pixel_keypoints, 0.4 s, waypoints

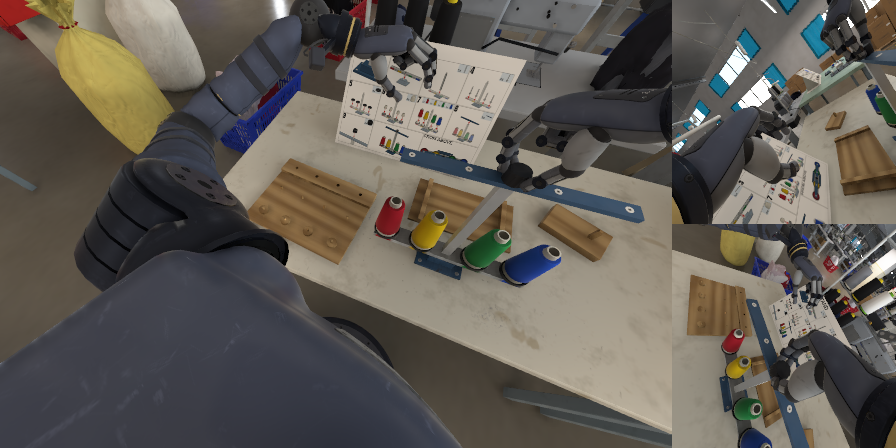R 256 -70 331, 0 48 88, -40 -80 44, 22, tips 17 30 124, 23 67 125, 6 66 125, -10 43 56, -22 42 51. L 151 -273 481, 60 47 65, -78 19 59, 44, tips 15 -17 125, 24 -77 125, 6 -76 125, -10 -40 66, -22 -39 60. Base. Head 44 60. Camera 559, 0 -50 -87

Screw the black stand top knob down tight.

R771295493688434505680411487t505538482i497478492m499481491r500500500l501499501 L546207499558309503591281496t500500500i500500500r500500500l500500500 B500500500 E499500
